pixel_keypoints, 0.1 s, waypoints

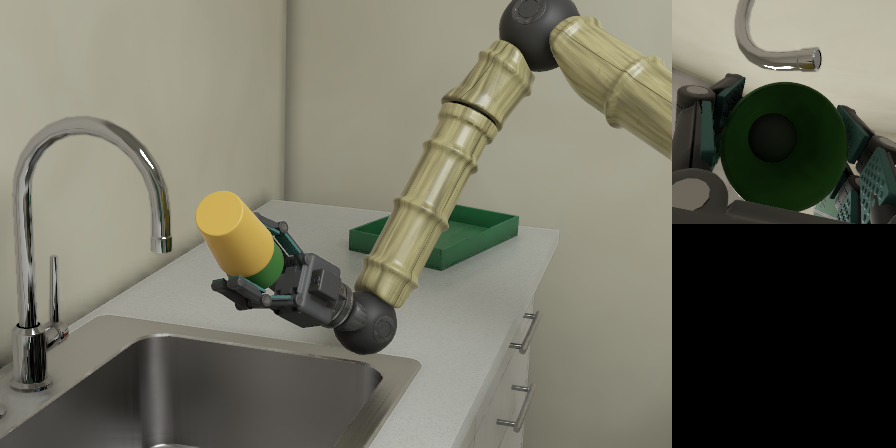R -116 37 1372, -67 -42 -61, -19 90 -40, 72. Camera 598, 3 -96 -26

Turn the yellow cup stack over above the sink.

R466590494412474500399557490
